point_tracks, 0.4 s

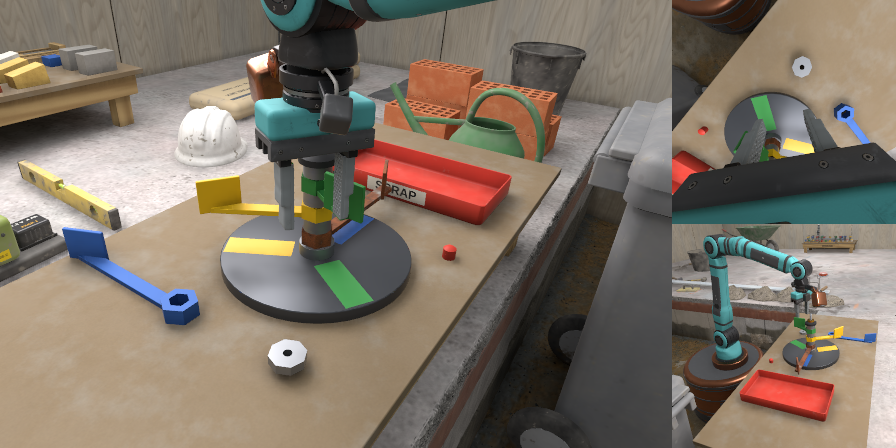R -24 -14 532, -4 87 49, -90 19 -40, 53. Base. Camera 618, 3 -86 -50
0: (315.1, 100.2, 0.473)
1: (343.3, 204.2, 0.547)
2: (281.6, 216.2, 0.517)
base: (0.000, 0.000, 0.000)

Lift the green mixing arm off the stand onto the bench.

0: (326.0, 65.3, 0.481)
1: (352.2, 184.6, 0.527)
2: (293.9, 169.6, 0.555)
